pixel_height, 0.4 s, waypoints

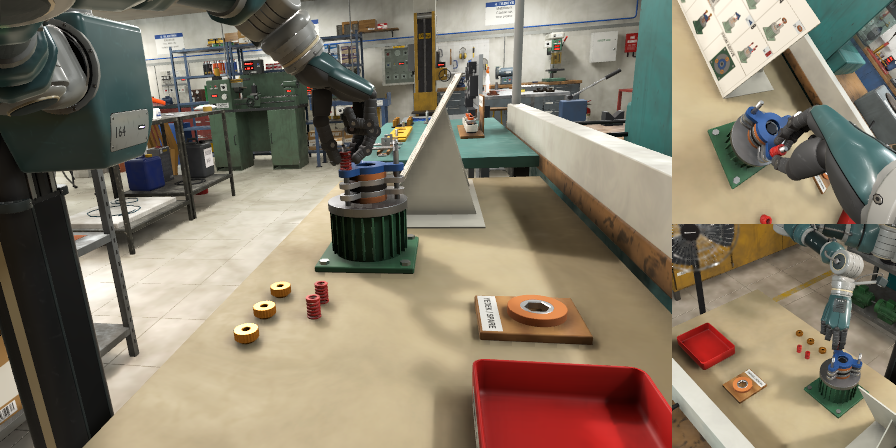R 7 96 682, -1 100 0, 92 1 39, 13, tips 15 32 125, 24 60 126, 7 60 126, -10 41 66, -21 39 59. Base. Camera 264, -2 28 96, 100 7 0

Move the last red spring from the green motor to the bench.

R344152168500500500487t501512496i499494498m499496497r500500497l500500497 B500500500
